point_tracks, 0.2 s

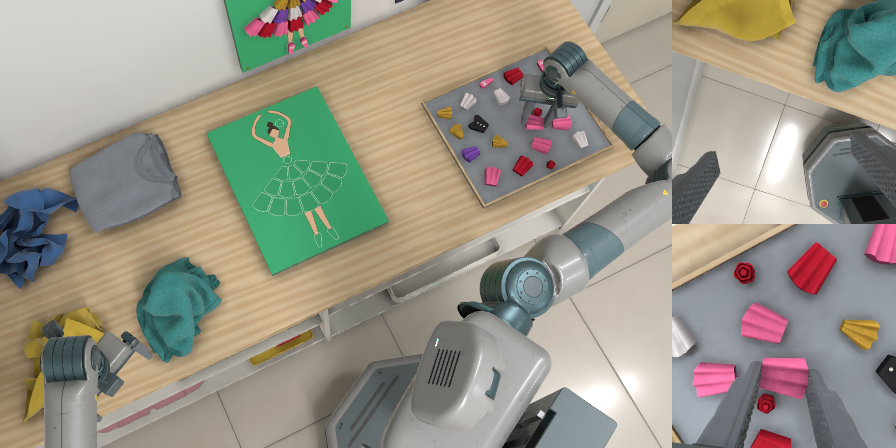R 486 -253 1811, 1 33 94, -99 -14 6, 43. L -395 293 1361, 1 34 94, 59 -76 27, 128. Base. Camera 2479, -1 -34 -94
0: (547.2, 94.6, 1.698)
1: (547.5, 120.8, 1.809)
2: (521.4, 117.2, 1.813)
10: (98.5, 373.2, 1.248)
11: (145.7, 350.5, 1.381)
12: (91.6, 416.7, 1.341)
base: (0.000, 0.000, 0.000)

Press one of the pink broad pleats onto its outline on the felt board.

0: (528.0, 94.7, 1.670)
1: (528.6, 120.6, 1.782)
2: (504.6, 119.1, 1.785)
10: (98.4, 373.2, 1.248)
11: (145.5, 350.4, 1.381)
12: (91.4, 416.6, 1.341)
